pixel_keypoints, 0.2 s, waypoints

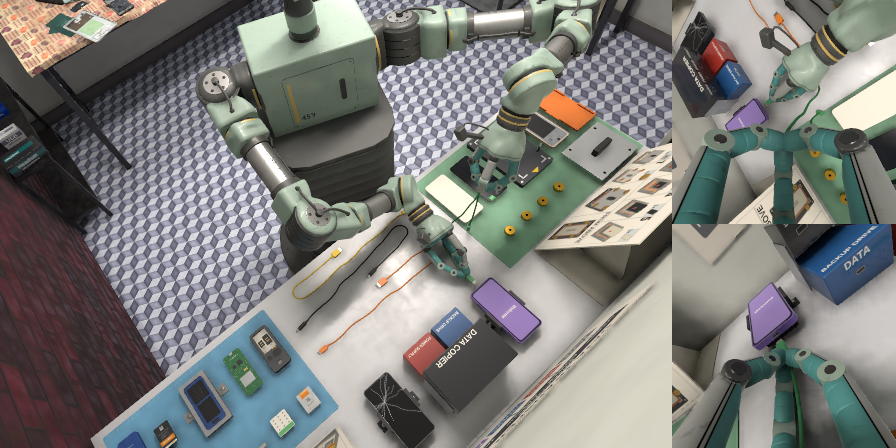R 303 110 1092, 58 80 -14, -37 42 83, 0, tips 0 -5 148, 5 5 148, -6 4 149. L 314 -76 981, -18 79 59, -49 -59 64, 0, tips 0 6 134, 5 -4 135, -7 -5 135. Base. Camera 1873, -12 -47 -87

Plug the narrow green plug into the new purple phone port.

R595507500627565500622569500t500510494i487490491m513492492 L666372500640442503649452498t500486489i485509485m517510484 B500500500
